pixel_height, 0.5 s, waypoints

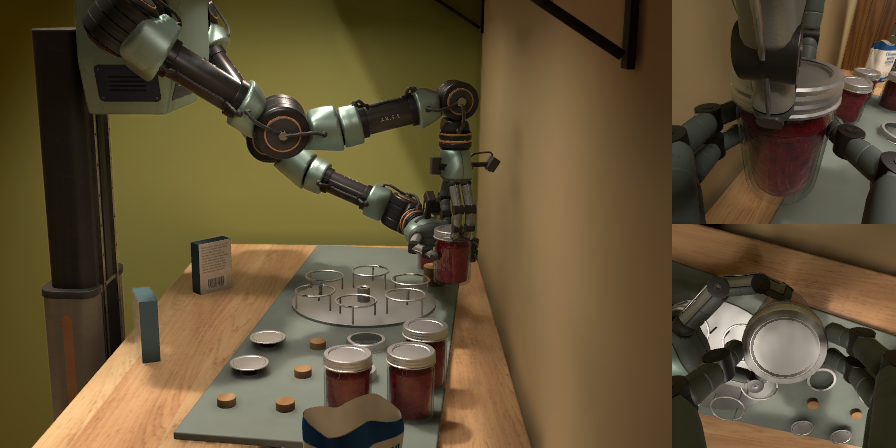R 214 384 1601, 0 100 -1, 20 -1 -98, 63, tips 0 -40 145, 12 40 146, -12 40 147. L 213 434 1602, 34 12 -93, -94 0 -34, 61, tips 0 40 145, 12 -38 147, -12 -39 146. Base. Camera 587, 0 23 97, 100 1 0

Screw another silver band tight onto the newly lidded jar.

R453227202501582499485t500529493i500477496m500476496 L451252154500500500485t500464490i500531491m500530493 B500500500
